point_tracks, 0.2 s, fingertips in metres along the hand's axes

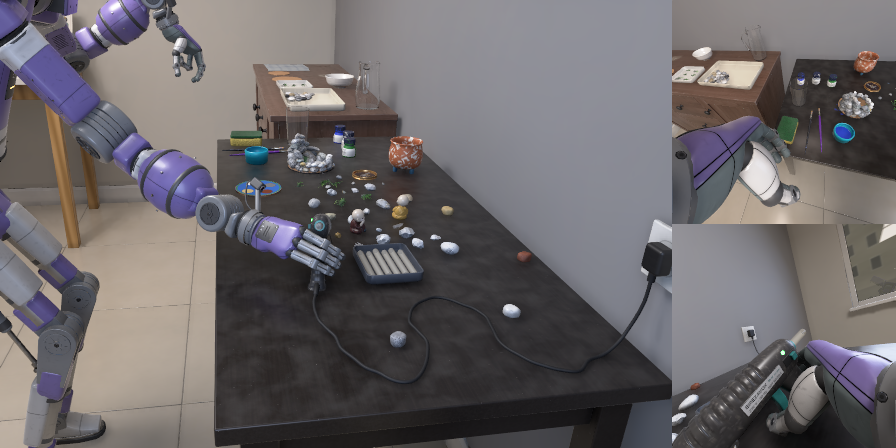R -10 59 1068, 83 48 30, 35 0 -94, 49, tips 15 14 124, 21 78 125, 4 78 125, -12 78 122. L -420 -422 1689, -3 100 -8, -68 -8 -73, 42, tips 15 -18 125, 24 -75 125, 6 -75 125, -10 -40 66. Base. Camera 506, 3 -92 -39
0: (271.8, 223.9, 1.031)
1: (323.1, 254.9, 1.100)
2: (336.2, 256.8, 1.035)
3 thumb: (0.015, 0.014, 0.124)
4 index: (0.021, 0.078, 0.125)
5 middle: (0.004, 0.078, 0.125)
6 ring: (-0.012, 0.078, 0.122)
10: (188.3, 32.5, 1.699)
11: (176.7, 70.8, 1.666)
12: (195.5, 76.6, 1.711)
13 thumb: (0.015, -0.018, 0.125)
14 index: (0.024, -0.075, 0.125)
15 middle: (0.006, -0.075, 0.125)
16 ring: (-0.010, -0.040, 0.066)
base: (0.000, 0.000, 0.000)

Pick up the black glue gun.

0: (271.8, 223.9, 1.031)
1: (323.6, 255.0, 1.098)
2: (335.7, 256.7, 1.038)
3 thumb: (0.015, 0.013, 0.124)
4 index: (0.021, 0.073, 0.125)
5 middle: (0.004, 0.073, 0.125)
6 ring: (-0.012, 0.073, 0.122)
10: (188.2, 32.5, 1.699)
11: (176.6, 70.8, 1.666)
12: (195.5, 76.5, 1.711)
16 ring: (-0.010, -0.040, 0.067)
